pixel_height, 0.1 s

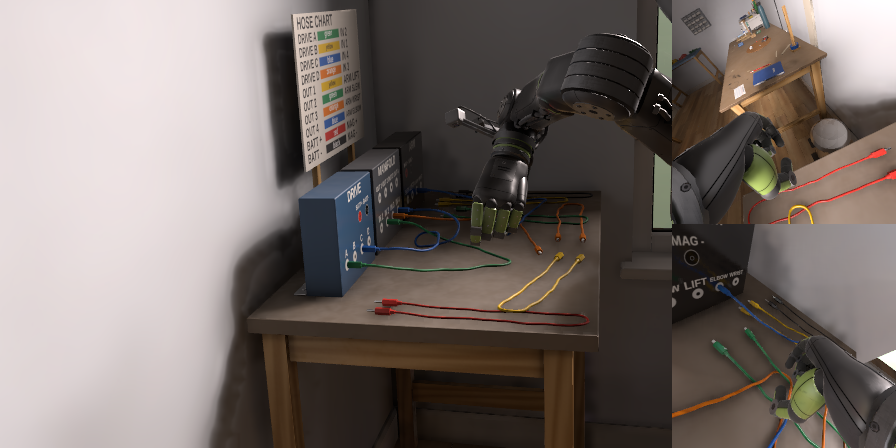R 353 446 1832, -18 98 3, 15 0 99, 17, tips 17 25 106, 17 69 107, 6 44 74, -10 40 66, -21 39 59. L 192 367 1202, -23 97 7, 31 0 95, 9, tips 18 -30 107, 18 -64 108, 7 -43 74, -10 -40 66, -21 -39 59. Base. Camera 504, -2 26 97, 100 7 0

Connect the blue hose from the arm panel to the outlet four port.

R503196057500484500495t500502499i500498499m500500501r499500500l501500500 L477243137500500500501t499501499i500500500m500499499r500500500l501500500 B500500500
